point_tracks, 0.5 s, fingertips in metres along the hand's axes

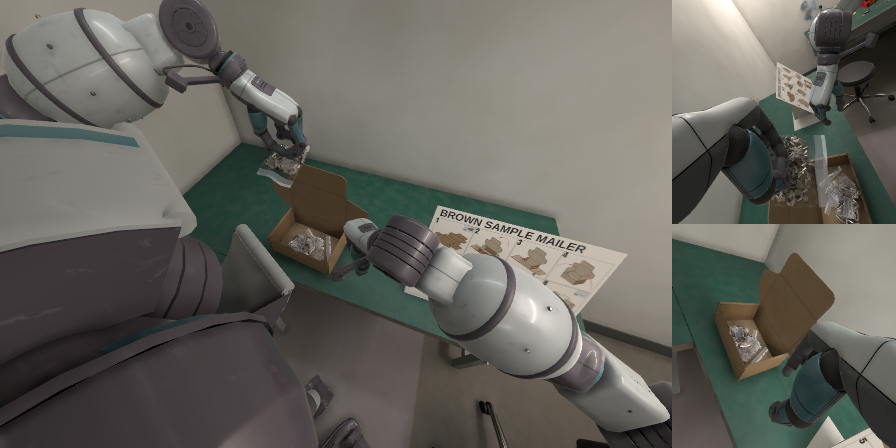R 51 87 577, 0 61 80, -23 -77 59, 28, tips 21 24 154, 22 91 155, 8 55 93. L -117 -163 528, 5 60 80, -99 -7 12, 0, tips 23 -51 135, 28 -66 137, 9 -56 78. Base. Camera 1514, 0 -61 -80
0: (358.8, 229.9, 0.481)
1: (357.6, 265.3, 0.563)
2: (352.3, 249.1, 0.591)
3 thumb: (0.021, 0.024, 0.154)
4 index: (0.022, 0.091, 0.155)
5 middle: (0.008, 0.055, 0.093)
10: (271.3, 101.0, 0.433)
11: (281.3, 153.6, 0.530)
12: (289.5, 153.9, 0.527)
13 thumb: (0.023, -0.051, 0.135)
14 index: (0.028, -0.066, 0.137)
15 middle: (0.009, -0.056, 0.078)
base: (0.000, 0.000, 0.000)

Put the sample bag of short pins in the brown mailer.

0: (358.7, 230.1, 0.482)
1: (357.6, 265.4, 0.563)
2: (352.3, 249.2, 0.591)
3 thumb: (0.021, 0.023, 0.154)
4 index: (0.022, 0.092, 0.155)
10: (279.5, 155.8, 0.515)
11: (285.1, 192.8, 0.611)
12: (292.2, 193.5, 0.609)
13 thumb: (0.028, -0.074, 0.119)
14 index: (0.032, -0.044, 0.121)
15 middle: (0.009, -0.056, 0.079)
